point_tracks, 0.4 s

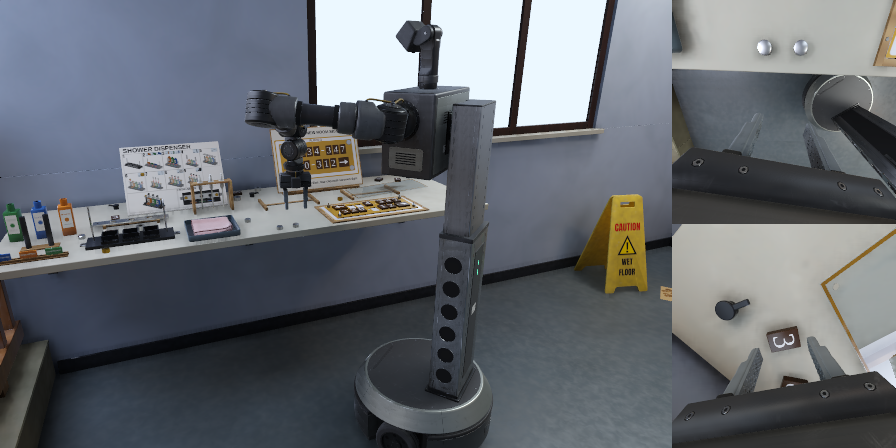R 328 -275 2523, 0 94 33, -2 33 -94, 63. L -146 -68 1734, 1 94 34, 98 -7 17, 57. Base. Camera 646, -1 -94 -34
0: (397.6, 149.0, 2.483)
1: (395.9, 169.6, 2.562)
2: (397.5, 173.2, 2.484)
10: (293.9, 172.4, 1.693)
11: (305.5, 203.8, 1.740)
12: (284.5, 205.1, 1.727)
base: (0.000, 0.000, 0.000)

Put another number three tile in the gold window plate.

0: (397.6, 154.1, 2.491)
1: (395.9, 174.5, 2.570)
2: (397.4, 178.3, 2.492)
10: (293.8, 172.4, 1.693)
11: (305.4, 203.8, 1.740)
12: (284.5, 205.1, 1.727)
